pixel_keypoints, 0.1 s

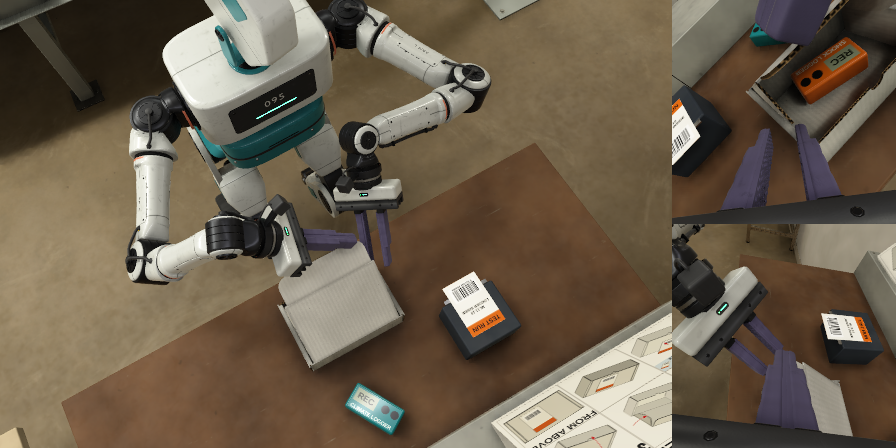R 23 32 1187, 80 4 60, 31 83 -46, 0. L 88 73 1297, 17 92 35, -93 3 38, 26. Base. Camera 1330, -5 -35 -93

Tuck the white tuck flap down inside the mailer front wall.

R454513525506514520511529515 L534473503531553505554553503
